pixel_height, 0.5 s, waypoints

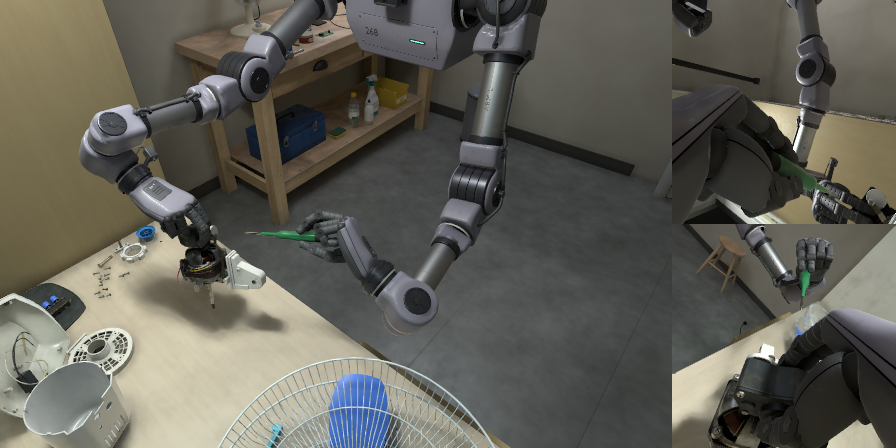R -303 569 645, 17 98 -9, 90 -19 -39, 36, tips 16 16 124, 22 66 125, 5 69 125, -12 43 55, -28 40 51. L -75 522 586, -96 10 24, -8 76 -64, 9, tips 15 -33 124, 21 -57 125, 5 -56 125, -12 -43 56, -28 -40 50. Base. Camera 797, -3 65 76, 100 4 0

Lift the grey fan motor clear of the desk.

R188232247500500499485t502532491i499484495m500483492r500499501l500500500 L291236268464504510491t502480493i499511496m500508496r500500500l500501501 B500500500
